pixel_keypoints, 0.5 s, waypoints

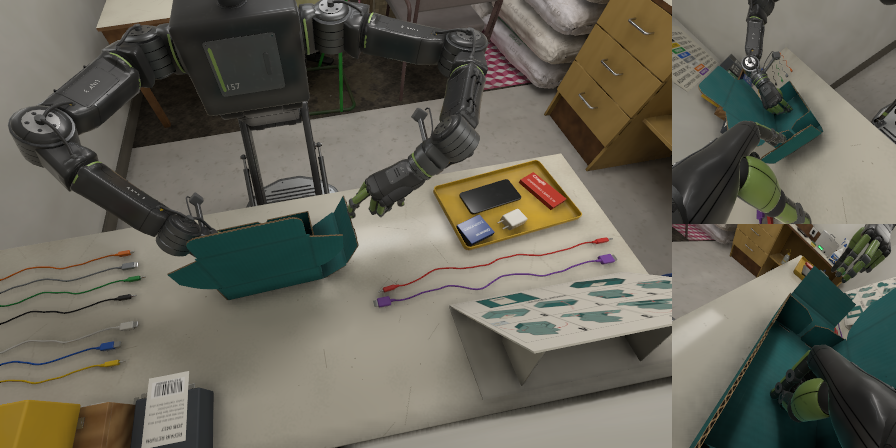R -192 89 826, 6 51 86, 98 -19 4, 0, tips 14 50 120, 23 42 123, 5 36 120, -10 41 61, -22 40 55. L 91 -40 743, -9 55 83, 96 -17 21, 96, tips 15 11 123, 23 -101 126, 6 -105 125, -10 -40 66, -21 -40 60. Base. Camera 755, -5 -52 -85

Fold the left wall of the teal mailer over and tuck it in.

R410520518419555516427553516t494496501i506509503m494513508r500500500l500500500 L551436549560481541518491544t500493501i500501500m500508500r500500499l499500500 B501500500
